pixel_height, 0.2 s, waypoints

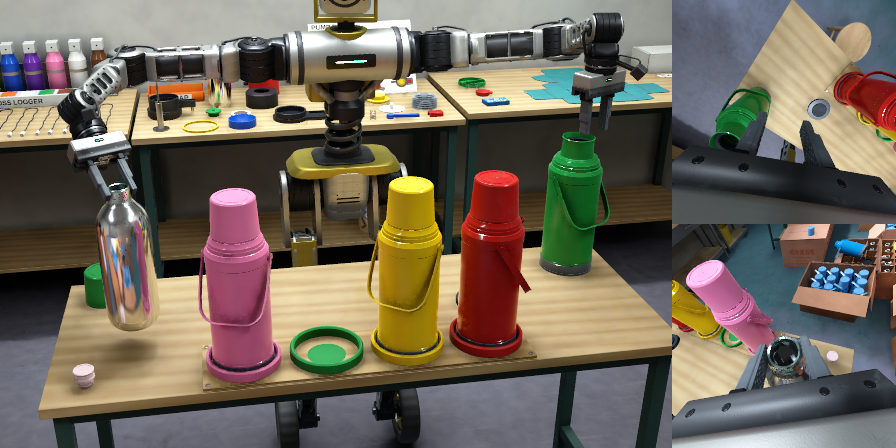R -432 615 1536, 48 62 -62, -79 0 -61, 43. L 543 562 1735, 0 100 0, -83 0 -55, 46. Base. Camera 973, -1 41 91, 100 1 0

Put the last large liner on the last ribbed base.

R147183364500498500490 L593126411499500500500 B500500500
